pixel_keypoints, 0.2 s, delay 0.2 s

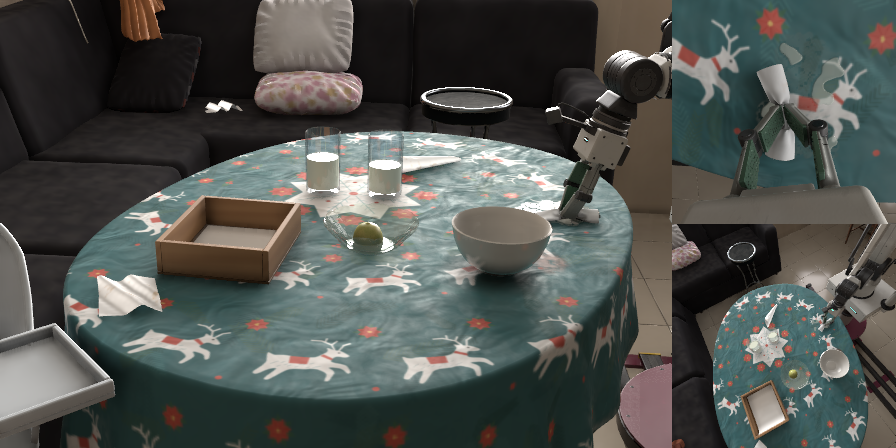R 402 -22 1473, -34 88 33, -7 -37 93, 3. Camera 1268, 1 -93 -38

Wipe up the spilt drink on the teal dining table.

R772379519744474521741468517
